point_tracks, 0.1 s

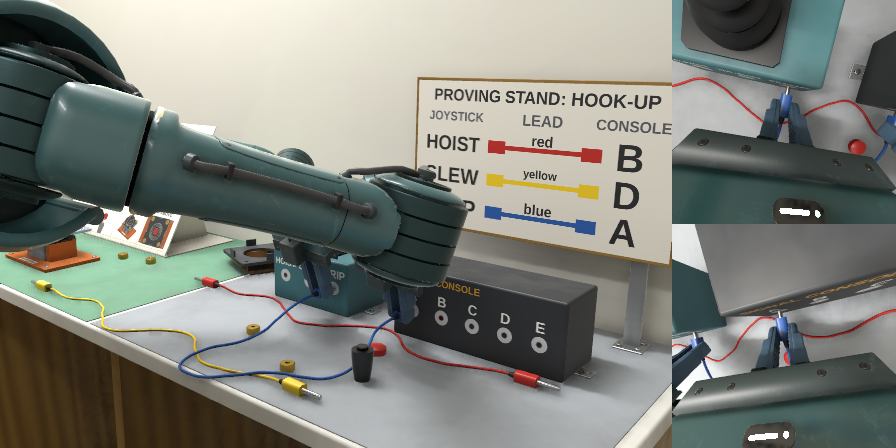R 94 126 1020, 14 78 60, 74 32 -59, 14. L -24 101 1118, 20 83 53, 75 22 -62, 14. Base. Camera 406, 0 -97 -23
0: (392.3, 246.4, 0.947)
1: (390.7, 305.2, 1.030)
2: (409.3, 314.2, 1.010)
10: (303.0, 224.5, 1.055)
11: (327.7, 289.7, 1.108)
12: (312.0, 283.9, 1.129)
base: (0.000, 0.000, 0.000)

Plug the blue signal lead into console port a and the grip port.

0: (400.4, 244.3, 0.962)
1: (400.5, 302.5, 1.043)
2: (415.1, 309.5, 1.028)
10: (311.9, 222.6, 1.071)
11: (335.4, 285.6, 1.127)
12: (323.0, 281.2, 1.144)
